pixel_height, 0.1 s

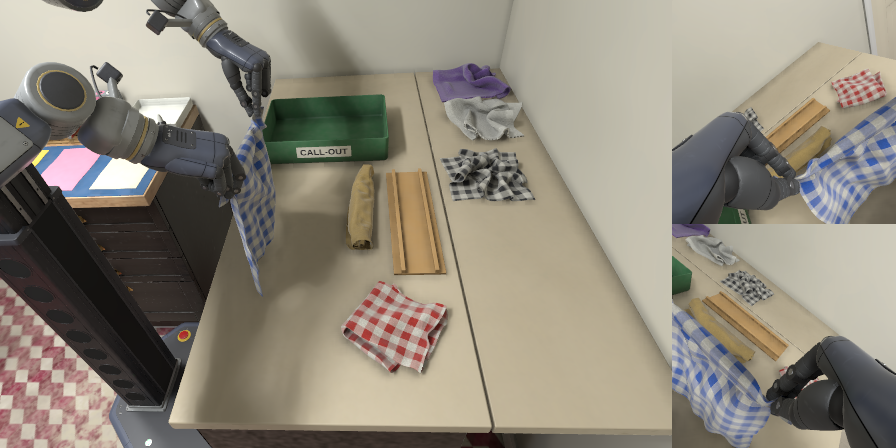R -197 387 488, 8 98 18, 98 -11 19, 0, tips 14 42 125, 24 51 126, 7 52 125, -11 43 55, -22 42 51. L -177 376 707, 5 98 -18, -96 10 28, 0, tips 15 -38 126, 17 -52 126, 7 -45 63, -11 -43 56, -22 -42 50. Base. Camera 641, -5 70 72, 100 7 0

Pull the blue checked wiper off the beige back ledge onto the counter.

R231194243499500500500t503521492i496488495m499491496r500500500l501500500 L262113254500499499500t503473490i504521491m500500500r500499499l500500500 B500500500
